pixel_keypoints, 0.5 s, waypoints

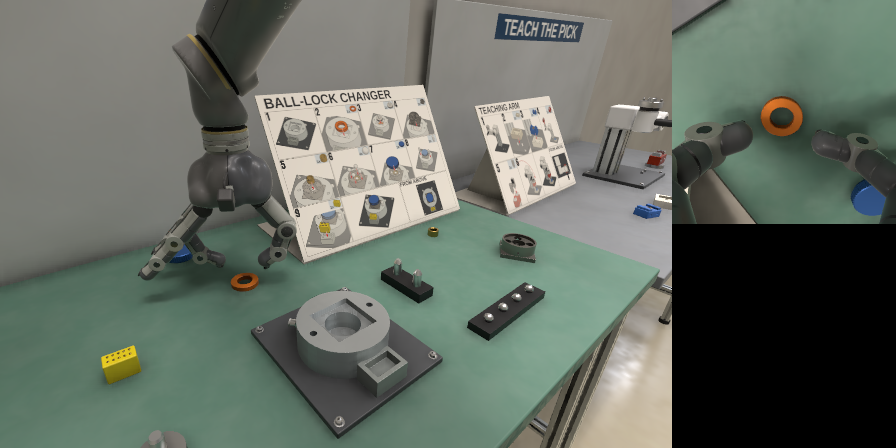R -146 59 570, 0 91 42, -99 6 -13, 47, tips 0 -38 165, 30 125 157, 0 32 160, -30 125 157. Base. Camera 337, 1 -91 -43

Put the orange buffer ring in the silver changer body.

R398466518427570516386574517t500502493i500499500m500502500r500499500
